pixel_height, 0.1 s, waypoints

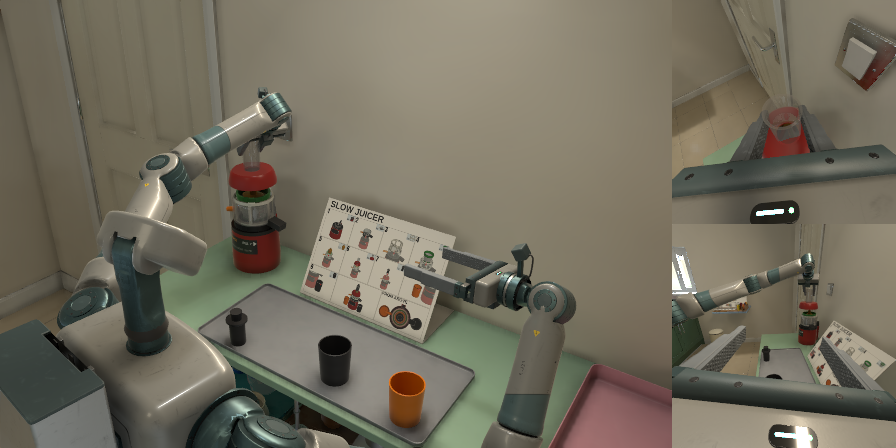R 196 652 1090, -74 7 66, 67 14 73, 128. L -251 653 1740, -37 67 65, 87 0 49, 51. Camera 1057, 0 46 89, 100 -1 0

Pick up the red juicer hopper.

R429261406500500500500 L249147399501500501489
